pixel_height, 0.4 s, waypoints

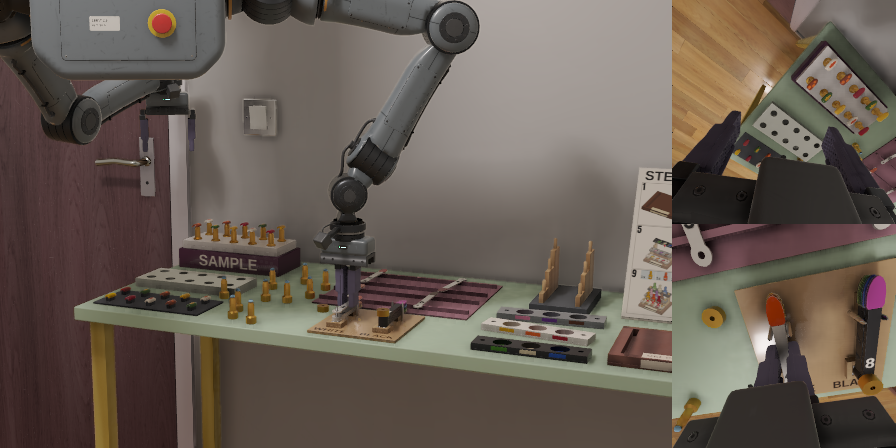R 24 542 2031, 1 100 0, 92 -1 -39, 12. L -384 299 2482, 0 100 0, 99 0 13, 94. Base. Camera 582, 0 19 98, 100 0 0

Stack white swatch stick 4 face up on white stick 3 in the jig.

R347303031500500500496 L168145283 B500500500
